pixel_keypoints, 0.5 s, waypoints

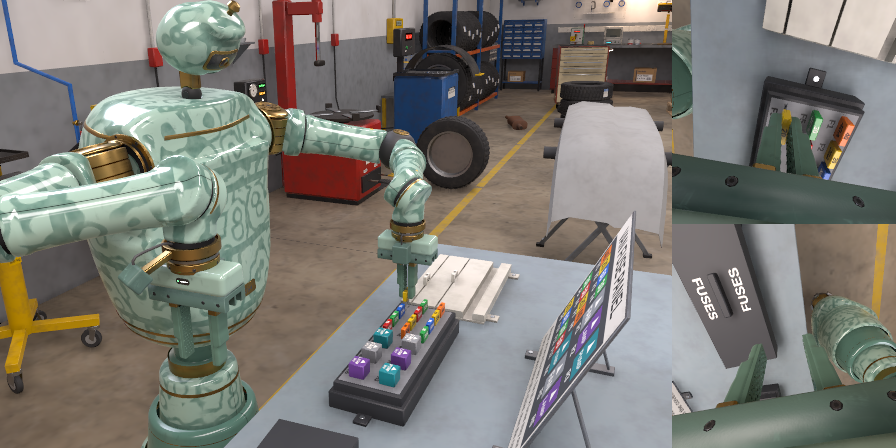R -170 161 772, 2 94 33, -92 -11 37, 40. L 145 137 1232, 3 94 33, 90 12 -42, 7. Base. Camera 618, -3 -95 -32

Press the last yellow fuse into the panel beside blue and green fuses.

R358557500 L570525502574608503564606501 B500500500
